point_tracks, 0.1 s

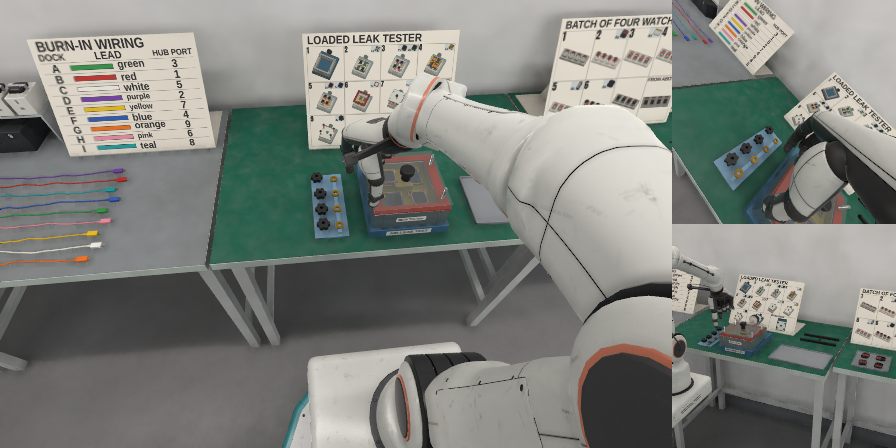R 54 -91 722, 0 59 81, -42 -73 53, 58, tips 21 12 177, 21 120 178, 9 62 106, -14 57 94, -30 56 85. Base. Head -6 54. Camera 673, 0 -59 -81
0: (363.4, 137.4, 0.625)
1: (368.3, 193.4, 0.702)
2: (351.9, 169.7, 0.743)
3: (0.021, 0.012, 0.177)
4: (0.021, 0.120, 0.178)
5: (0.009, 0.062, 0.106)
6: (-0.014, 0.057, 0.094)
7: (-0.030, 0.056, 0.085)
base: (0.000, 0.000, 0.000)
head: (-0.104, 0.941)

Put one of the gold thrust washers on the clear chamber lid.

0: (346.3, 162.0, 0.654)
1: (351.5, 210.8, 0.734)
2: (338.1, 191.4, 0.768)
3: (0.021, 0.021, 0.175)
4: (0.021, 0.108, 0.169)
7: (-0.030, 0.056, 0.084)
head: (-0.106, 0.941)
